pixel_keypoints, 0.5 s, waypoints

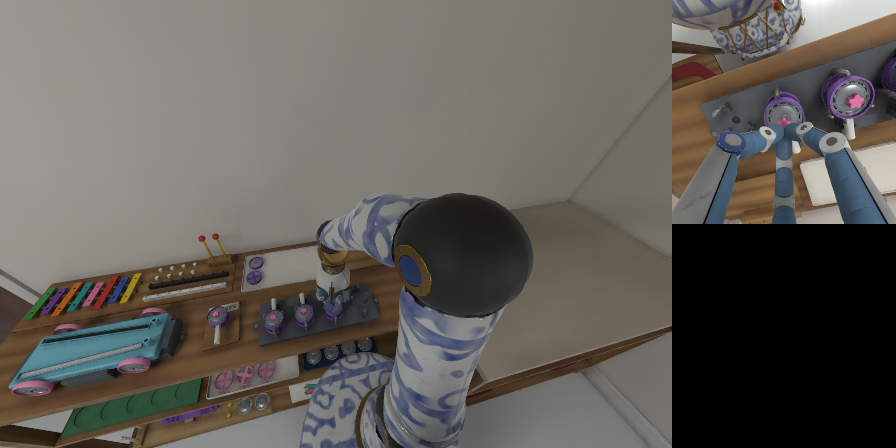R -7 217 657, -1 76 65, -82 -38 43, 2, tips 0 -9 146, 8 4 147, -8 5 147. Base. Camera 1486, 0 -75 -66

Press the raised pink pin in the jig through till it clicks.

R497573504499612507496609501t500505499i493496497m507496497 B500500500
